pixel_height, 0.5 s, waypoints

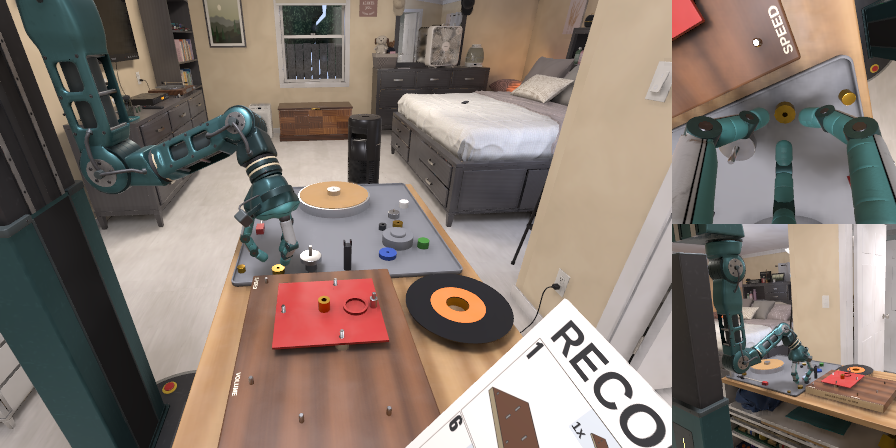R -118 372 579, 0 100 0, -65 0 76, 34, tips 0 -26 152, 22 13 152, -22 13 153. Base. Camera 423, 0 47 88, 100 1 0

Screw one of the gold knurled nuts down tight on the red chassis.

R277265020500500500501t500500499i500500500m500500499 B500500500
